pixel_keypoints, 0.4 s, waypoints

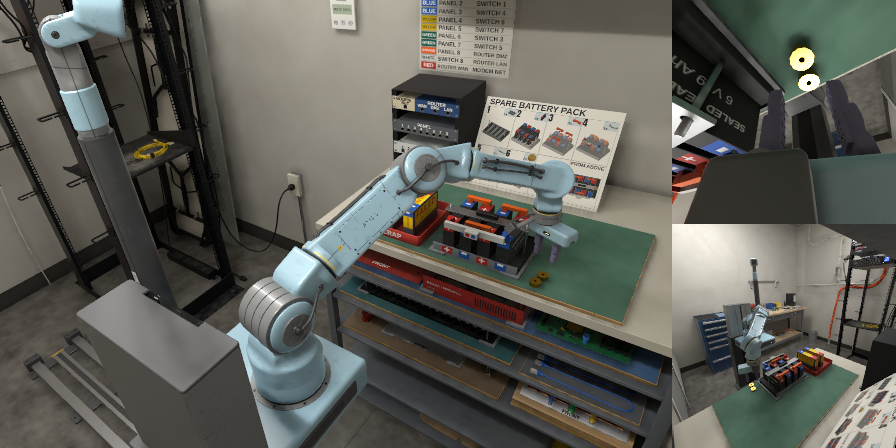R 504 62 1190, 9 84 54, 51 43 -75, 35. Base. Camera 836, -9 -84 -54

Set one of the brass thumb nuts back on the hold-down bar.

R707511527691561525709577526 B500500500
